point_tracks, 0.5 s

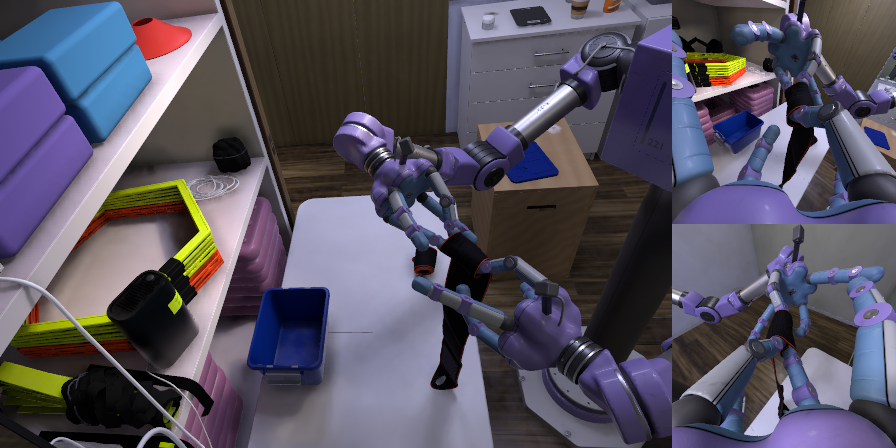R 195 28 778, 56 73 -39, -60 68 42, 0, tips 0 -9 182, 115 0 177, 0 9 183, -115 0 177. L 225 94 738, -51 -45 73, 35 -89 -30, 24, tips 0 22 179, 146 0 158, 0 -22 179, -145 0 158. Camera 1140, -15 -71 -69
0: (404.3, 190.4, 0.824)
1: (451.2, 235.0, 0.773)
2: (443.1, 242.7, 0.782)
3: (0.000, -0.009, 0.182)
4: (0.115, 0.000, 0.177)
5: (0.000, 0.009, 0.183)
6: (-0.115, 0.000, 0.177)
10: (532.3, 324.7, 0.650)
11: (477.4, 268.6, 0.731)
12: (465.6, 291.4, 0.744)
13: (0.000, 0.022, 0.179)
14: (0.146, 0.000, 0.158)
15: (0.000, -0.022, 0.179)
16: (-0.145, 0.000, 0.158)

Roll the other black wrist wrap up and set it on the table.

0: (401.3, 197.9, 0.842)
1: (447.3, 235.2, 0.770)
2: (443.2, 243.5, 0.783)
3: (0.000, 0.003, 0.175)
4: (0.116, 0.000, 0.177)
5: (0.000, -0.010, 0.173)
6: (-0.116, 0.000, 0.177)
10: (529.7, 314.1, 0.630)
11: (477.5, 268.6, 0.732)
12: (456.9, 280.0, 0.715)
14: (0.145, 0.000, 0.158)
16: (-0.146, 0.000, 0.158)
